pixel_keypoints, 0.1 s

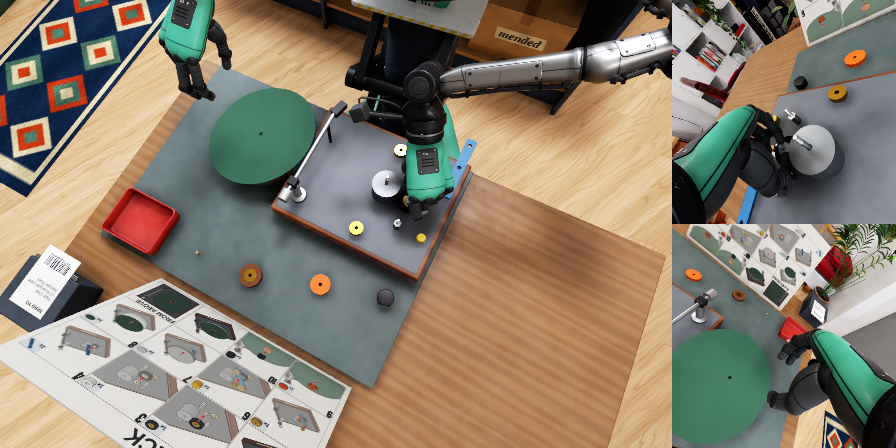R -204 -249 657, 6 29 95, -47 85 -23, 48, tips 15 15 125, 24 79 126, 7 79 125, -10 40 66, -21 39 59. L 140 -40 717, 5 37 93, -11 -92 38, 5, tips 18 -32 107, 19 -59 108, 6 -45 63, -10 -43 56, -22 -42 51. Base. Camera 1588, -6 -30 -95

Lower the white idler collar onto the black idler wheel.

R349197500391256501368305499t500500500i500500500m500501500r500500499l500500500 L584418501573459499575473502t500496498i501505498m500500500r500500500l501500500 B500500500
